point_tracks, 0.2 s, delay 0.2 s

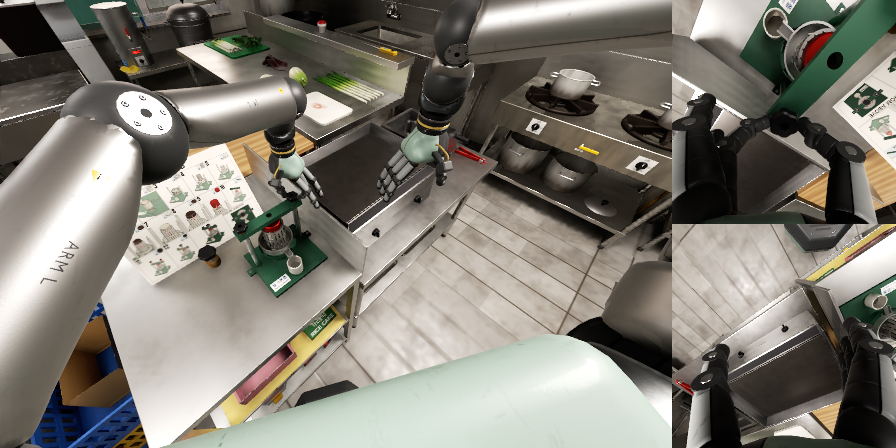R 184 -93 583, 0 63 78, -97 18 -15, 126, tips 0 -75 145, 23 74 147, 0 74 147, -23 74 147. L -129 -86 713, -1 63 78, -98 -17 13, 27, tips 0 23 144, 23 -81 144, 0 -21 146, -23 -81 144. Base. Camera 727, 0 -63 -78
0: (426.2, 139.0, 0.490)
1: (439.3, 179.2, 0.594)
2: (382.9, 188.9, 0.572)
3: (0.000, -0.075, 0.145)
4: (0.023, 0.074, 0.147)
5: (0.000, 0.074, 0.147)
6: (-0.023, 0.074, 0.147)
10: (284.4, 159.5, 0.620)
11: (283.2, 192.4, 0.716)
12: (298.5, 194.9, 0.710)
13: (0.000, 0.023, 0.144)
14: (0.023, -0.081, 0.144)
15: (0.000, -0.021, 0.146)
16: (-0.023, -0.081, 0.144)
base: (0.000, 0.000, 0.000)

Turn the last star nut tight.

0: (426.3, 139.2, 0.490)
1: (439.3, 179.3, 0.594)
2: (382.9, 189.1, 0.572)
10: (284.3, 159.7, 0.620)
11: (289.0, 190.6, 0.721)
12: (292.6, 197.5, 0.703)
13: (0.000, 0.006, 0.138)
14: (0.023, -0.078, 0.145)
15: (0.000, 0.005, 0.135)
16: (-0.023, -0.078, 0.145)
base: (0.000, 0.000, -0.001)
